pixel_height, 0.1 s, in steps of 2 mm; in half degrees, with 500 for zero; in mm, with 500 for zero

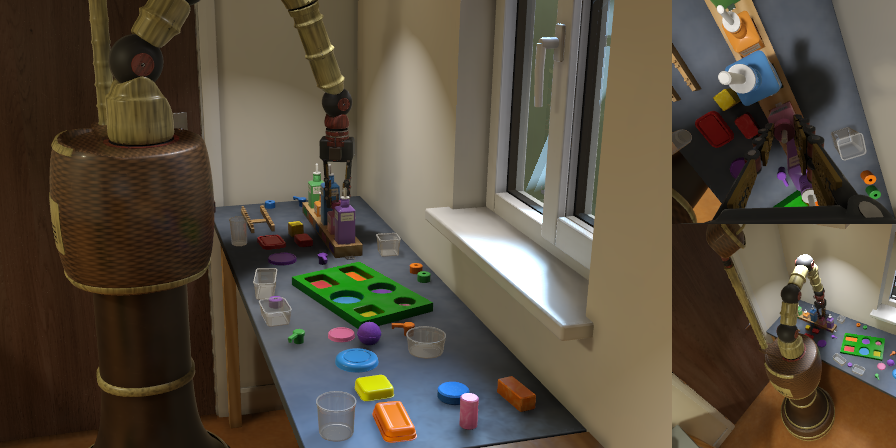R 0 732 2396, 0 100 0, 99 0 -14, 31. Camera 1633, 0 32 95, 100 0 0

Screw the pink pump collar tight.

R337200450500501499513
